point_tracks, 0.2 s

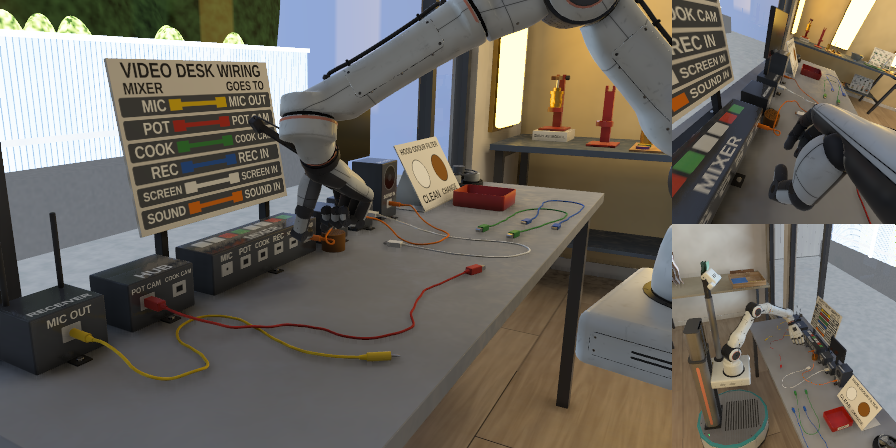R -38 23 1113, -23 86 45, 60 -23 76, 17, tips 24 40 154, 24 94 156, 9 61 105, -14 57 94, -30 56 85. Base. Camera 372, 0 -97 -25
0: (329.8, 178.3, 1.060)
1: (309.0, 237.7, 1.099)
2: (321.1, 232.9, 1.127)
3: (0.024, 0.040, 0.154)
4: (0.024, 0.094, 0.156)
5: (0.009, 0.061, 0.105)
6: (-0.014, 0.057, 0.094)
7: (-0.030, 0.056, 0.085)
base: (0.000, 0.000, 0.000)

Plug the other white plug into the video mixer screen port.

0: (335.7, 178.1, 1.059)
1: (314.5, 237.6, 1.098)
2: (326.6, 232.8, 1.126)
6: (-0.014, 0.058, 0.093)
